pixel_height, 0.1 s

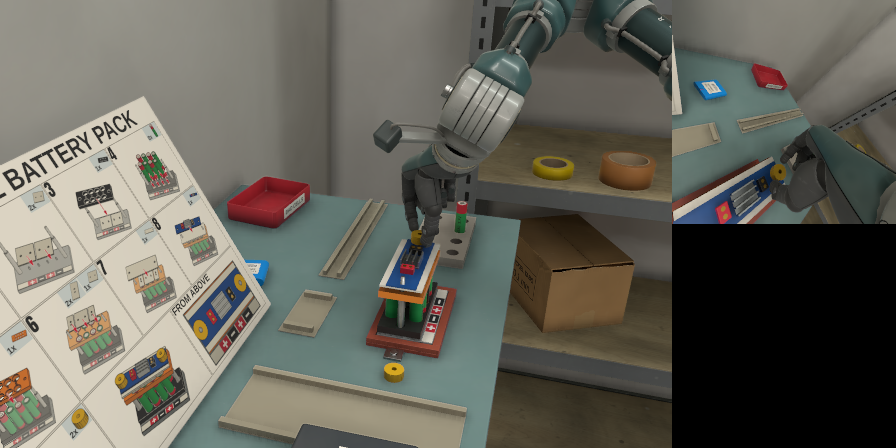R 114 410 824, 0 100 1, -29 -1 96, 15, tips 15 25 124, 15 68 125, 6 43 74, -10 40 66, -21 39 60. Base. Camera 517, 0 44 90, 100 0 0

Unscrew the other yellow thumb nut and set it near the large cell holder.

R419230105500500500496t500503500i500496500m500500499r500500500l500501499 B500500500
